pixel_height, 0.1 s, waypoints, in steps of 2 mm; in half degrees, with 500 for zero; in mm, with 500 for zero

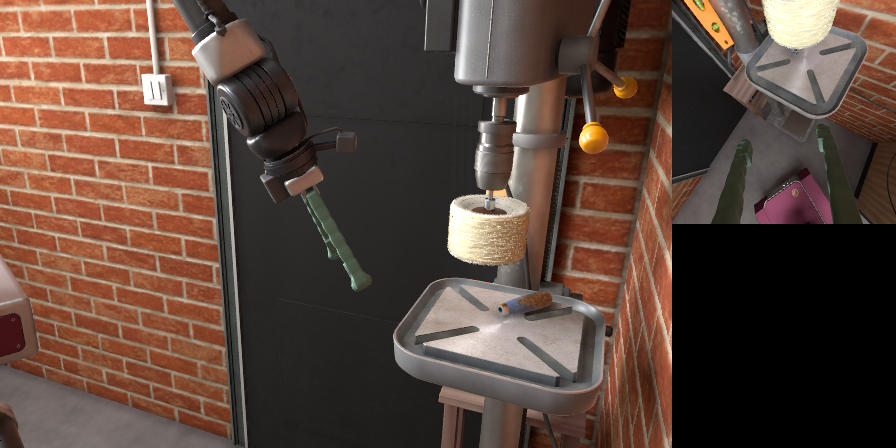R 16 307 713, 42 90 12, 29 0 -96, 96. Camera 1355, 0 33 94, 100 0 0

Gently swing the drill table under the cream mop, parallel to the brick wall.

done
